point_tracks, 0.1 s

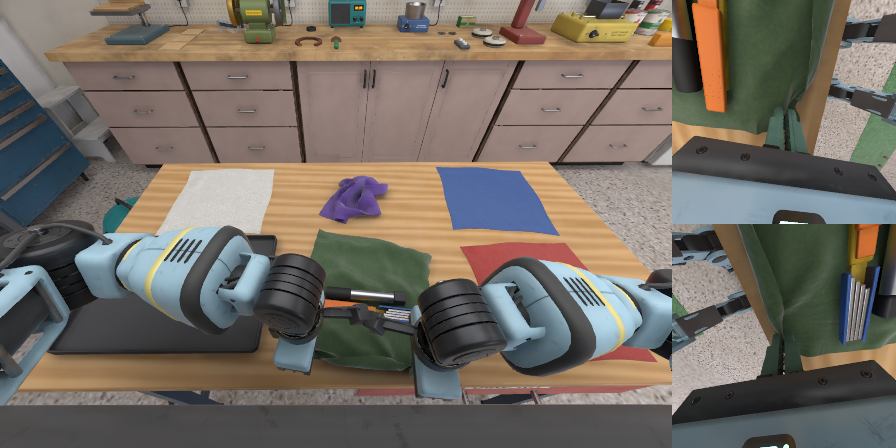R 136 241 437, 2 66 76, 9 -75 65, 4. L -49 219 458, 1 67 75, -16 74 -66, 5. Base. Head 0 49. Camera 1363, 0 -66 -75
0: (434.9, 344.5, 0.347)
1: (416.2, 374.0, 0.429)
2: (414.7, 358.1, 0.445)
10: (299.3, 320.8, 0.368)
11: (305.4, 354.3, 0.450)
12: (308.6, 339.7, 0.466)
base: (0.000, 0.000, 0.000)
head: (-0.001, 0.849)

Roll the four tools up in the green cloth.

0: (435.0, 342.8, 0.347)
1: (416.5, 373.9, 0.428)
2: (414.9, 357.0, 0.445)
10: (299.2, 319.6, 0.368)
11: (305.2, 354.0, 0.449)
12: (308.7, 338.6, 0.466)
